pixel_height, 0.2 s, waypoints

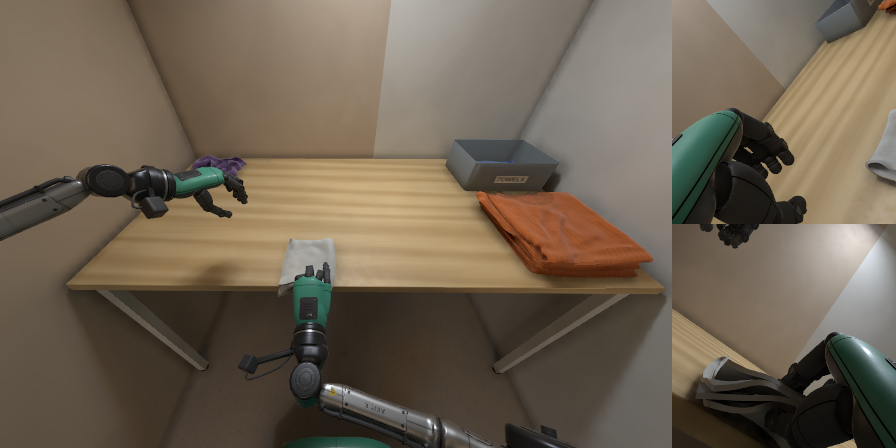R -67 460 315, -1 59 81, -2 -81 59, 5, tips 16 33 125, 22 52 126, 7 53 126, -12 45 121, -28 85 110. L -242 323 428, 24 92 30, -60 38 -70, 30, tips 15 -24 124, 21 -69 125, 4 -70 125, -12 -70 122, -28 -72 109. Base. Head 0 35. Camera 504, 0 66 75, 100 0 0

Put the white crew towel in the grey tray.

R306273066499500500495t505544476i496473486m498485493r501497498l500500500 L233205181499502500501t500500500i500499500m500500499r499501500 B500500500
